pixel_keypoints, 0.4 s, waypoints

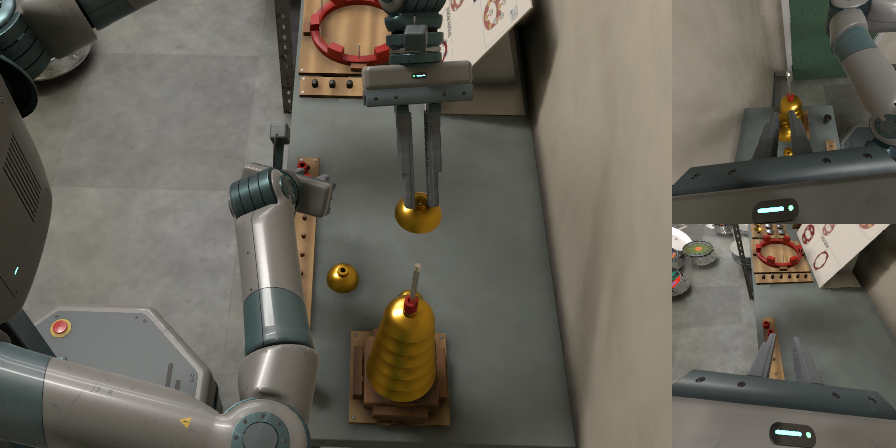R -40 -72 1264, 22 -16 96, 95 25 -17, 31. L 107 -34 988, 6 98 20, -100 7 -5, 18. Base. Camera 1134, 0 -56 -83

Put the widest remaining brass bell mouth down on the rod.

R454422578456407570484414573 L587326416570482419594482416 B500500500
